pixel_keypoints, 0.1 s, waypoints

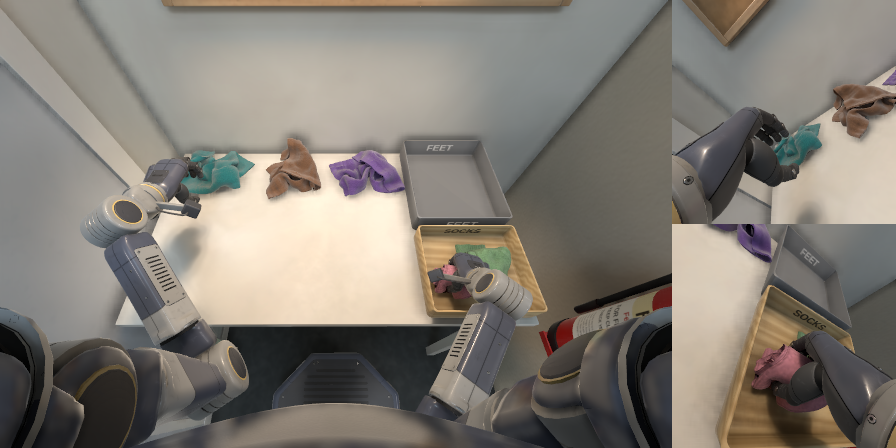R 297 147 703, -1 57 82, 26 -79 55, 23, tips 15 27 124, 21 66 125, 4 64 125, -13 60 122, -28 62 109. L -337 -90 654, 0 12 99, 0 99 -12, 45, tips 15 -17 124, 21 -76 126, 4 -77 125, -13 -77 122, -28 -79 109. Base. Head 0 58. Camera 1508, 0 -53 -85

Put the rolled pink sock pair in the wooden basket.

R632552502613594505613575499t500502500i500500500m500500499r500500500l500501500 L329419501359460501361426500t500500500i500501500m500500500r500501500l500500500 B499500500 E501499
